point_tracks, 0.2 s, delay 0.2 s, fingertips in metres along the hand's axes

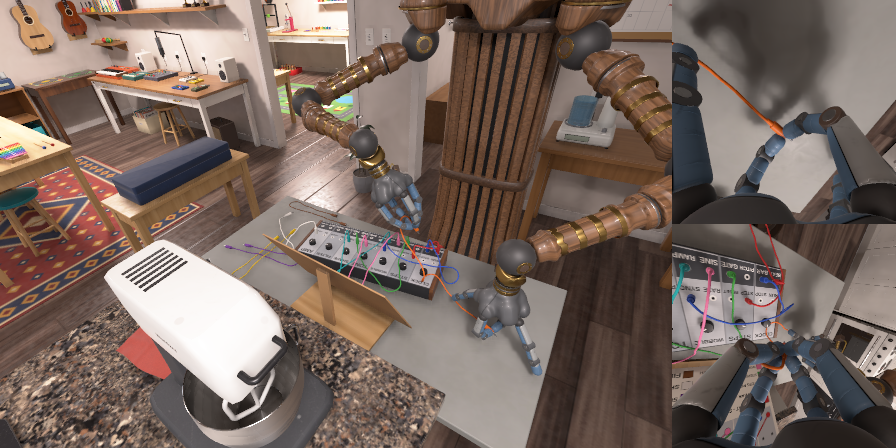R 232 -4 1059, 55 79 28, 29 13 -95, 5, tips 0 -11 178, 13 0 178, 0 13 178, -12 0 178. L 430 300 962, 7 80 60, 87 -34 35, 3, tips 0 12 163, 138 0 164, 0 -11 163, -138 0 164. Base. Camera 879, -9 -80 -59
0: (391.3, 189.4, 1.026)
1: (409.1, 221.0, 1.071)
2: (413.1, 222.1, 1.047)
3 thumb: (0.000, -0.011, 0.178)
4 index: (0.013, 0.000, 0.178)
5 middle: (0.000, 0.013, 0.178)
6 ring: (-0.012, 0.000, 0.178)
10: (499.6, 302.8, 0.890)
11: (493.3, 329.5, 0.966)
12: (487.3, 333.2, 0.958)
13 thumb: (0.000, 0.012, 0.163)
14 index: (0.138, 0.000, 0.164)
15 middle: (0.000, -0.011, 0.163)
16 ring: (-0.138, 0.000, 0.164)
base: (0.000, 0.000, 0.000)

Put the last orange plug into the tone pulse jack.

0: (368.2, 172.9, 1.022)
1: (381.8, 207.2, 1.073)
2: (386.8, 206.9, 1.058)
3 thumb: (0.000, 0.017, 0.157)
4 index: (-0.027, 0.000, 0.144)
5 middle: (0.000, -0.029, 0.143)
6 ring: (0.028, 0.000, 0.143)
10: (501.1, 279.3, 0.869)
11: (485.2, 305.5, 0.954)
12: (480.7, 308.8, 0.944)
13 thumb: (0.000, -0.008, 0.145)
14 index: (0.125, 0.000, 0.173)
15 middle: (0.000, 0.018, 0.135)
16 ring: (-0.125, 0.000, 0.172)
